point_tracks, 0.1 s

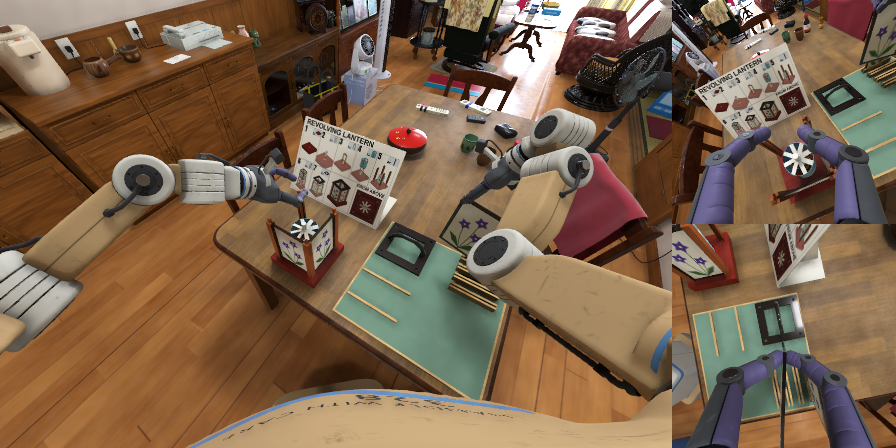R 332 -64 657, -26 40 88, 74 -51 45, 0, tips 0 -7 144, 0 7 145. L -92 -91 612, 52 -11 85, 59 76 -27, 30, tips 0 23 146, 0 -23 146. Base. Head -9 51. Camera 1506, 0 -63 -78
0: (505.0, 170.3, 0.552)
1: (463.5, 199.6, 0.653)
2: (467.5, 195.9, 0.661)
3: (0.000, -0.007, 0.144)
4: (0.000, 0.007, 0.145)
10: (257.1, 183.1, 0.510)
11: (302.2, 192.0, 0.605)
12: (290.5, 176.8, 0.618)
13: (0.000, 0.023, 0.146)
14: (0.000, -0.023, 0.146)
base: (0.000, 0.000, 0.000)
head: (-0.158, 0.891)

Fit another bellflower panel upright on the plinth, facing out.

0: (489.5, 151.4, 0.539)
1: (449.6, 182.6, 0.642)
2: (454.7, 179.8, 0.650)
3: (0.000, 0.019, 0.128)
4: (0.000, -0.030, 0.118)
10: (282.4, 171.6, 0.491)
11: (321.0, 175.7, 0.592)
12: (306.3, 161.0, 0.599)
head: (-0.159, 0.892)
